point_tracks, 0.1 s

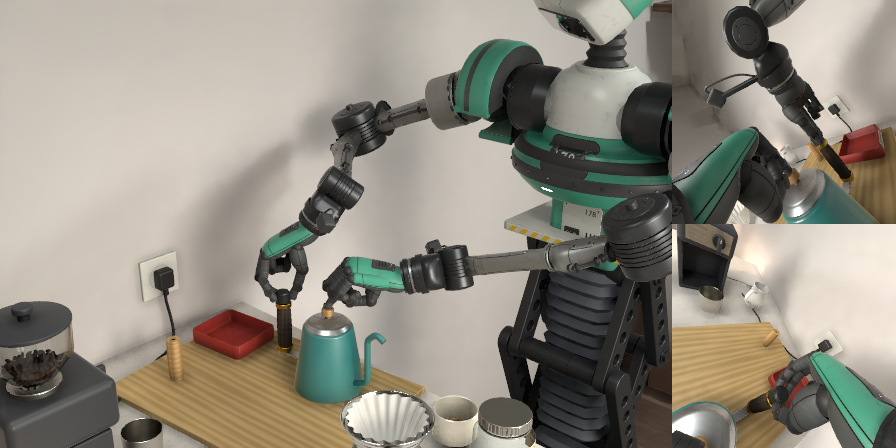R -94 124 1469, 2 93 36, -100 -1 6, 16, tips 15 32 124, 24 64 125, 6 62 123, -10 40 64, -21 39 57. L -7 138 1398, -64 70 32, 77 61 18, 0, tips 21 -44 80, 17 -51 125, 6 -44 75, -10 -40 66, -22 -39 60. Base. Camera 811, -1 -93 -37
0: (280.0, 230.0, 1.425)
1: (292.8, 292.1, 1.468)
2: (272.7, 291.9, 1.470)
3: (0.015, 0.032, 0.124)
4: (0.024, 0.064, 0.125)
5: (0.006, 0.062, 0.123)
6: (-0.010, 0.040, 0.064)
7: (-0.021, 0.039, 0.057)
10: (376.7, 255.7, 1.360)
11: (335.3, 307.4, 1.400)
12: (326.4, 300.5, 1.396)
13: (0.021, -0.044, 0.080)
14: (0.017, -0.051, 0.125)
15: (0.006, -0.044, 0.075)
16: (-0.010, -0.040, 0.066)
17: (-0.022, -0.039, 0.060)
base: (0.000, 0.000, 0.000)

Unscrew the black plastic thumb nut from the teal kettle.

0: (278.7, 230.2, 1.426)
1: (287.7, 291.2, 1.472)
2: (276.8, 293.3, 1.465)
3: (0.019, 0.061, 0.112)
4: (0.022, 0.047, 0.119)
5: (0.005, 0.052, 0.119)
6: (-0.010, 0.040, 0.061)
7: (-0.020, 0.040, 0.054)
10: (375.7, 259.5, 1.362)
11: (335.0, 311.5, 1.402)
12: (325.9, 304.6, 1.398)
13: (0.021, -0.045, 0.080)
14: (0.017, -0.049, 0.124)
15: (0.006, -0.043, 0.075)
16: (-0.010, -0.040, 0.067)
17: (-0.022, -0.039, 0.059)
